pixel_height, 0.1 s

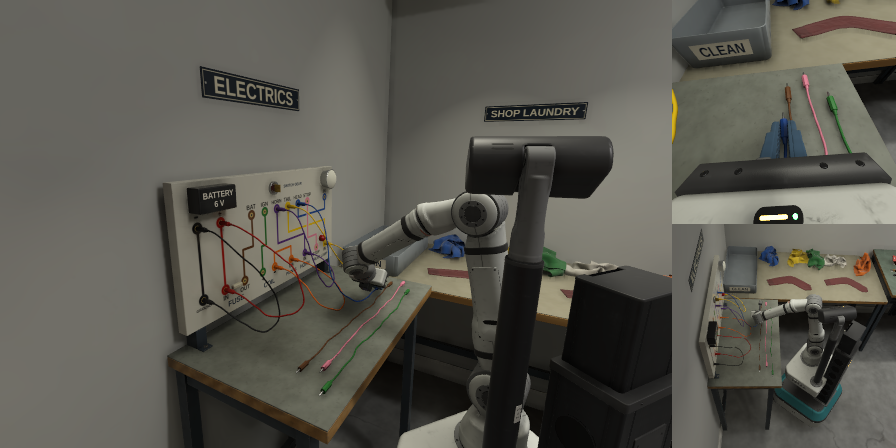R 143 462 1070, 39 63 67, 86 1 -51, 11. Base. Camera 492, 0 23 97, 100 0 0

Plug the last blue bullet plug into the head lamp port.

R383283038500483500490 B500500500
